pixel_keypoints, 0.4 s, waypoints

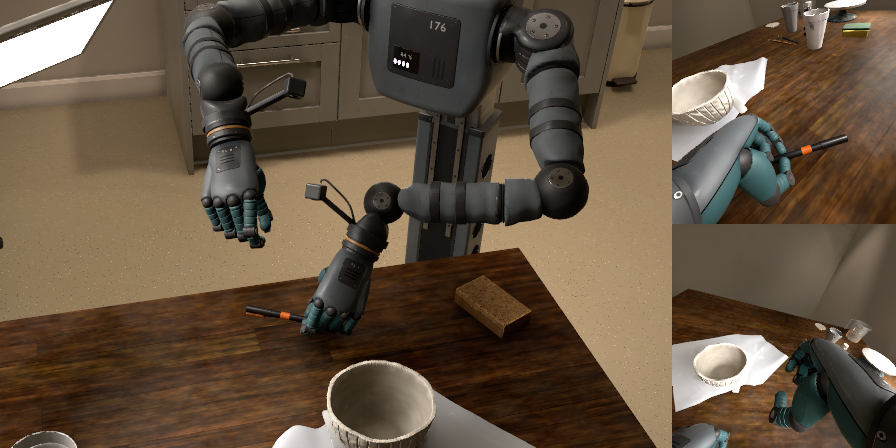R -95 23 1284, 29 88 37, -9 41 -91, 18, tips 17 24 106, 17 70 108, 6 43 75, -10 40 66, -21 39 60. L -45 153 1476, -46 66 60, 15 -61 78, 0, tips 18 -37 106, 19 -57 108, 6 -44 66, -10 -40 59, -23 -39 93. Camera 1012, 4 -81 -59

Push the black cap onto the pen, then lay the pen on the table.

R399402500430517498426533502t500500500i500500500m500499500r500500499l501499499 L504583505471650505468662505t502488492i503513491m500500500r500500501l503499501
